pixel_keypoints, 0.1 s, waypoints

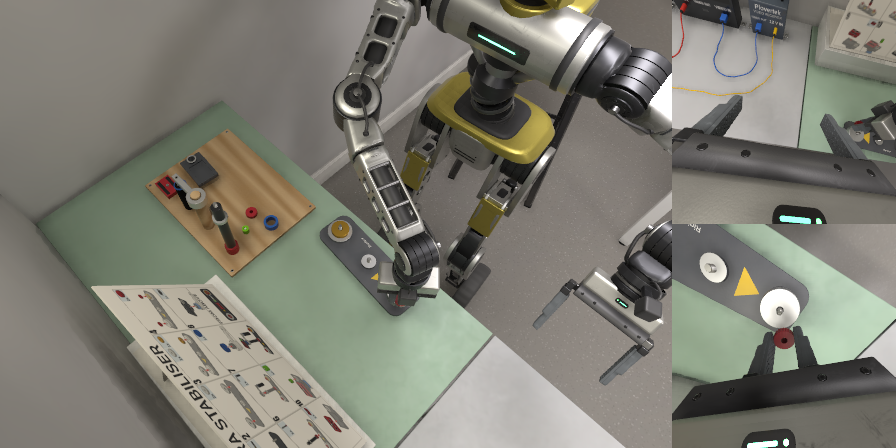R 135 152 999, 0 48 87, 99 9 -5, 26. L 371 195 762, -49 78 39, -70 -62 36, 110. Base. Camera 1004, 1 -49 -87

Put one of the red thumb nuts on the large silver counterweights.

R572566508555600507573602507 L790601501699640501770729501 B500500500
